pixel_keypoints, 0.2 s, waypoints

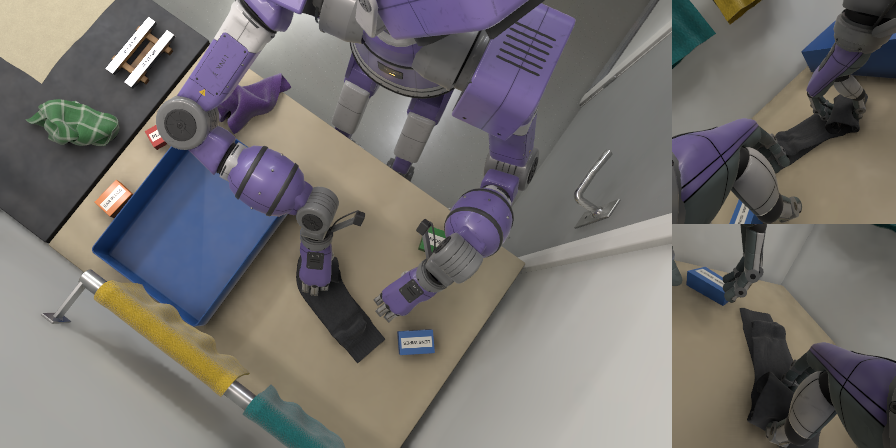R -30 103 1278, 0 12 99, -10 99 -12, 37, tips 15 19 125, 21 69 125, 4 71 126, -13 71 122. L 124 143 1210, 0 15 99, 78 -62 9, 40, tips 15 -19 124, 21 -75 125, 4 -75 125, -12 -75 122. Base. Camera 1302, 0 -15 -99

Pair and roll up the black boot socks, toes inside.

R484563500487553499484577502t500510500i500489500m500488500r500488500 L564597500568587500548612500t500500500i500499500m500500500 B500500500
